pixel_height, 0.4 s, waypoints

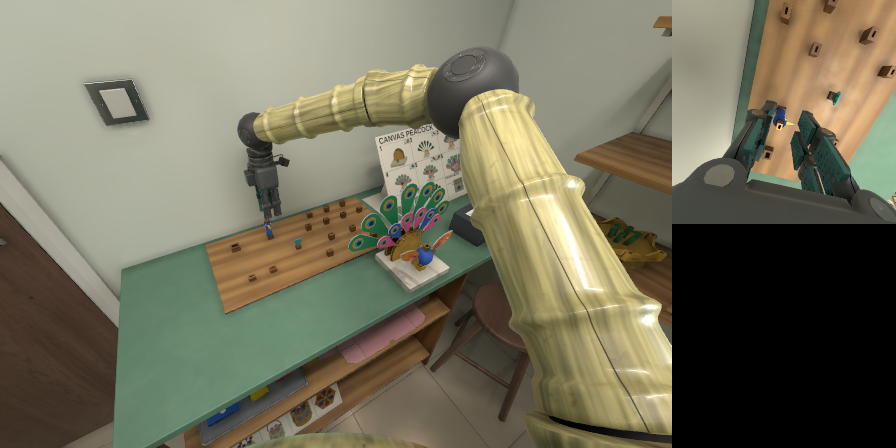R -198 472 662, -1 100 0, 50 0 -87, 32. Base. Head 0 39. Camera 596, 0 63 78, 100 0 0

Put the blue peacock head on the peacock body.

R270214097501500500500 B500500500
